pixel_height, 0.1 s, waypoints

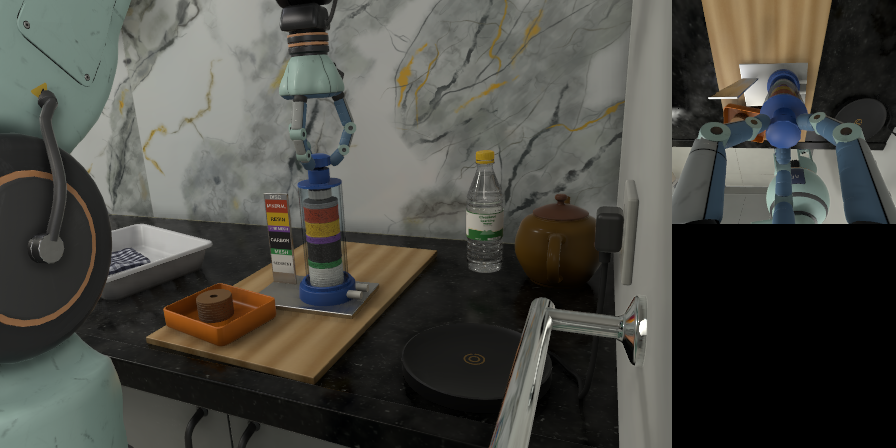R -37 124 802, 0 100 -2, 58 -1 -81, 35, tips 0 -26 146, 22 12 147, -23 12 147. Base. Camera 369, -2 28 96, 100 7 0

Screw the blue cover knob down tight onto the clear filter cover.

R316157245500541499486t500502500i495499499m502499499 B500500500
